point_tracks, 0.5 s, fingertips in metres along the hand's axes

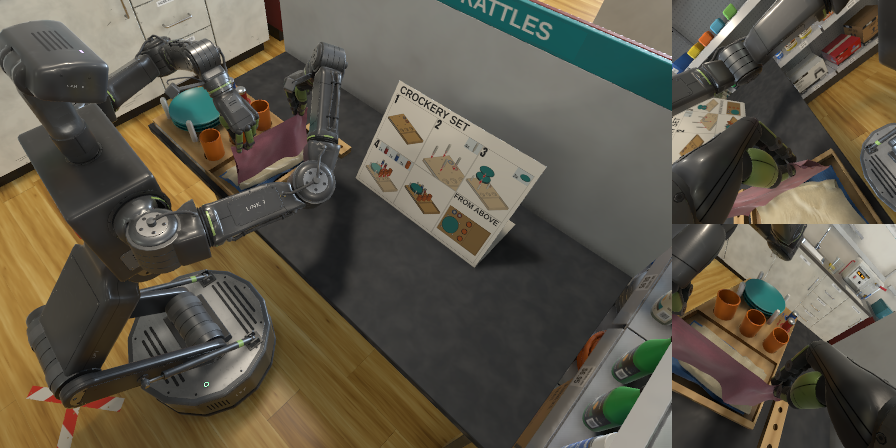R -100 -310 1150, 0 57 82, -69 -59 41, 0, tips 15 40 125, 25 51 126, 6 53 126, -10 43 56, -22 42 51. L -240 -196 1071, 0 57 82, -70 -59 41, 0, tips 14 -36 126, 24 -49 125, 5 -49 126, -10 -43 56, -22 -42 51. Base. Camera 1753, 0 -57 -82
0: (294.7, 70.4, 1.052)
1: (300.5, 110.6, 1.146)
2: (295.7, 107.0, 1.154)
3 thumb: (0.015, 0.040, 0.125)
4 index: (0.025, 0.051, 0.126)
5 middle: (0.006, 0.053, 0.126)
6 ring: (-0.010, 0.043, 0.056)
7 little: (-0.022, 0.042, 0.051)
10: (230.5, 107.6, 0.972)
11: (237.7, 143.4, 1.075)
12: (242.5, 147.4, 1.067)
13 thumb: (0.014, -0.036, 0.126)
14 index: (0.024, -0.049, 0.125)
15 middle: (0.005, -0.049, 0.126)
16 ring: (-0.010, -0.043, 0.056)
17 little: (-0.022, -0.042, 0.051)
base: (0.000, 0.000, 0.000)

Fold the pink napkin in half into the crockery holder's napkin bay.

0: (283.9, 64.9, 1.070)
1: (291.3, 104.5, 1.165)
2: (286.6, 101.1, 1.174)
3 thumb: (0.016, 0.056, 0.120)
4 index: (0.022, 0.042, 0.123)
5 middle: (0.006, 0.046, 0.122)
10: (221.3, 100.8, 0.992)
11: (229.1, 136.5, 1.095)
12: (233.8, 140.5, 1.087)
13 thumb: (0.017, -0.055, 0.119)
14 index: (0.022, -0.040, 0.121)
15 middle: (0.005, -0.040, 0.121)
16 ring: (-0.010, -0.044, 0.056)
17 little: (-0.021, -0.041, 0.051)
